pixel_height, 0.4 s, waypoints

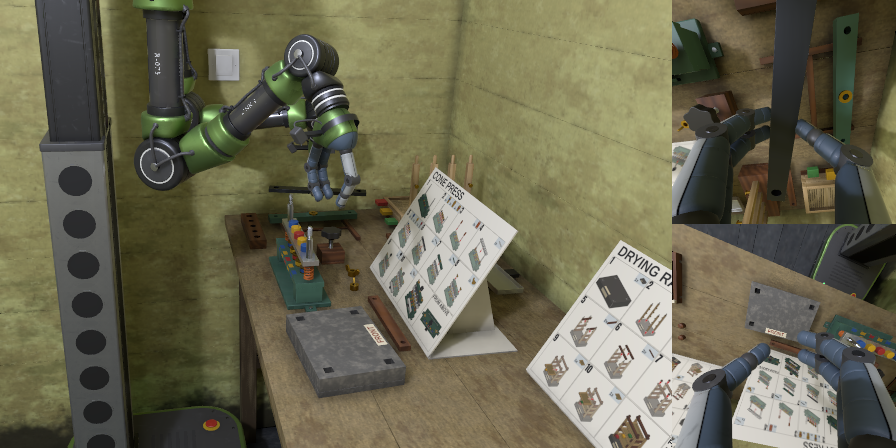R 10 367 1098, 0 100 0, -64 0 77, 29, tips 0 -24 146, 12 23 146, -12 23 146. L -24 553 1706, 0 100 0, 0 0 100, 22, tips 0 19 144, 12 -20 146, -12 -20 146. Base. Camera 700, 2 36 93, 100 -5 0

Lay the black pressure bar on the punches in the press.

R331194333500500500501t500501500i500499500m500499499 L310178212499568501485t500482492i500516494m500515495 B500500500
